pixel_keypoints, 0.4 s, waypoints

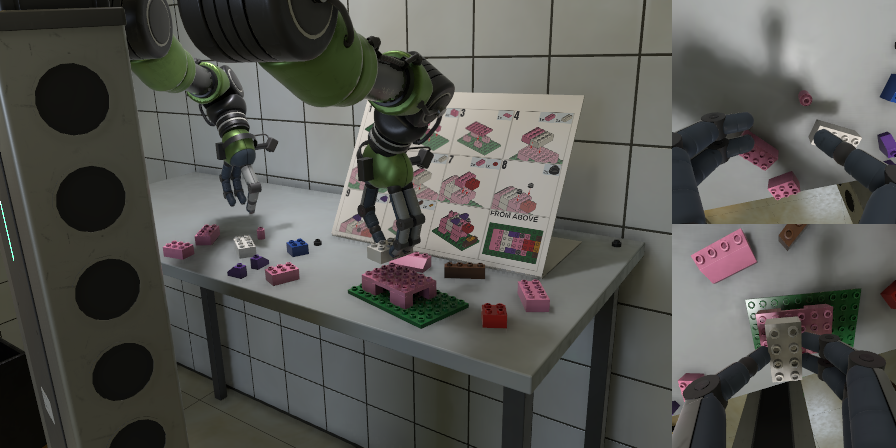R 80 26 917, 8 95 29, 60 18 -78, 25, tips 0 -20 145, 12 22 147, -12 22 147. L -181 -33 1213, 5 95 31, 50 24 -83, 53, tips 0 36 133, 12 -35 134, -12 -34 134. Base. Camera 1138, -6 -95 -31

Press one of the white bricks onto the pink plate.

R555428491553543484568551496t500523490i500481493m500479492 L402384500415479502402468498t500500500i500501500m500500500 B500500500
